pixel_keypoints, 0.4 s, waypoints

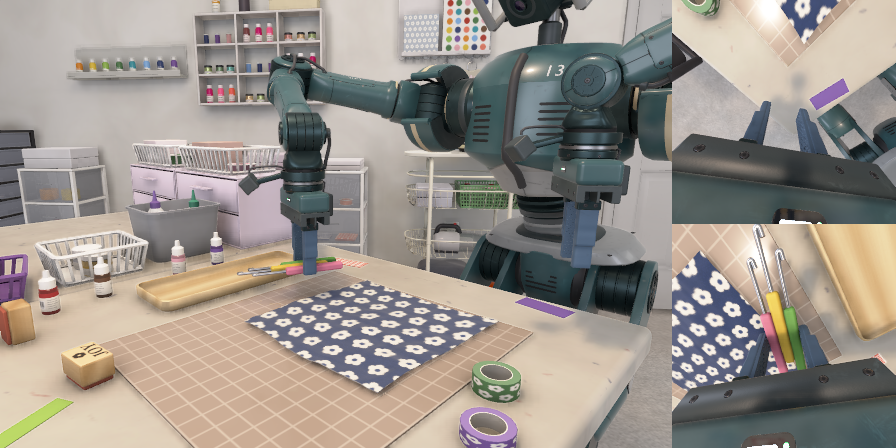R -51 64 737, 0 98 22, -38 -20 90, 40. L 305 37 574, 0 98 21, 20 -20 96, 36. Base. Camera 271, -1 -98 -21

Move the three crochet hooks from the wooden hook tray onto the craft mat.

R515458414518584413511567419 L747401500717535495758550505 B500500500
